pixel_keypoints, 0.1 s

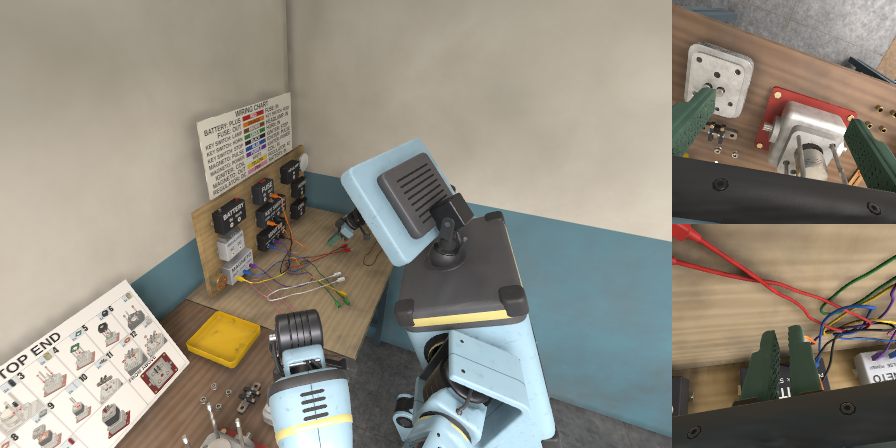R -22 74 1404, -66 61 45, -11 50 -86, 10. L -68 354 650, -4 86 52, -27 49 -83, 110. Base. Camera 870, 4 -85 -52

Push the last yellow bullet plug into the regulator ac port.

R513498497493524491494532483 L463713500 B500500500
